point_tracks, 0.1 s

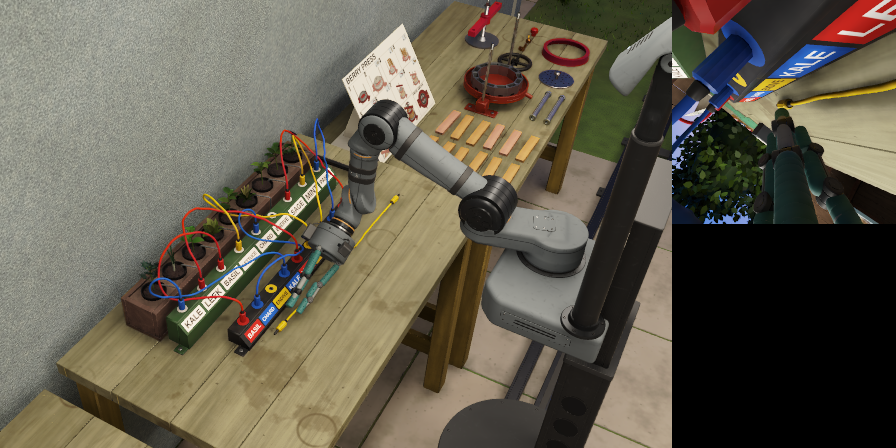R -96 187 1872, -51 84 -20, 28 38 88, 20. Base. Camera 1417, 3 -75 -66
0: (320.2, 259.7, 1.896)
1: (291.0, 300.5, 1.855)
2: (296.5, 305.5, 1.890)
base: (0.000, 0.000, 0.000)

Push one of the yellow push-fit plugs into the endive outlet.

0: (311.3, 264.4, 1.884)
1: (284.7, 307.9, 1.848)
2: (288.7, 311.0, 1.875)
